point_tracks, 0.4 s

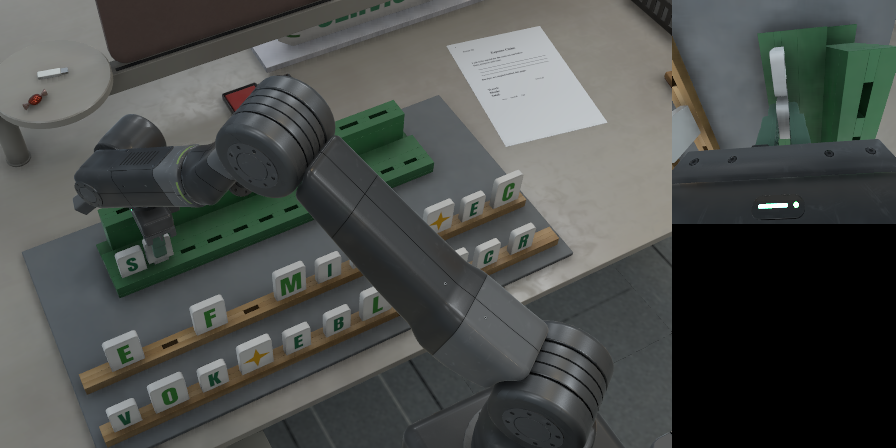R -285 33 1439, 0 63 78, -46 -69 56, 11. Base. Camera 1223, 0 -62 -78
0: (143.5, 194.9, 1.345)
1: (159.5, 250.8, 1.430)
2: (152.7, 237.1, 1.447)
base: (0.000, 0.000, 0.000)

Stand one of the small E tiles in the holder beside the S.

0: (144.3, 198.8, 1.352)
1: (159.0, 251.7, 1.440)
2: (154.6, 242.9, 1.451)
